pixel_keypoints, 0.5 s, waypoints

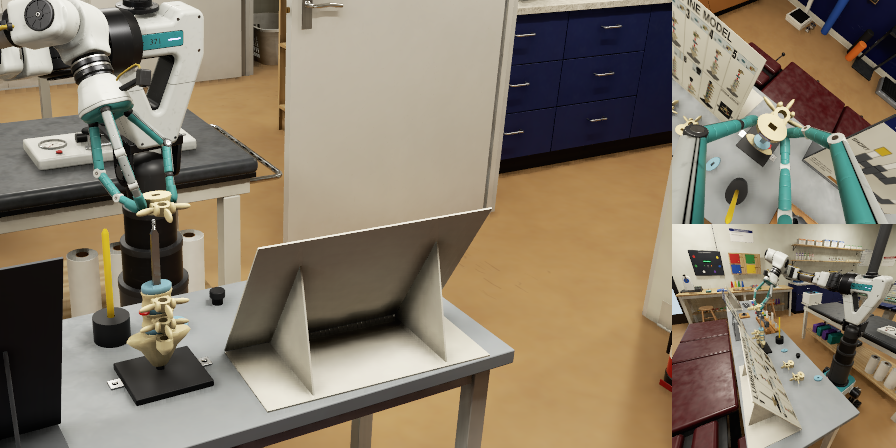R -293 -31 1392, 36 93 -8, -77 24 -59, 30, tips 0 -50 200, 7 4 199, -5 5 199. Base. Camera 849, 4 -92 -40

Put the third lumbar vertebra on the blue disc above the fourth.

R281472535318573532297583538t500513499i496491497m504490497 B500500500
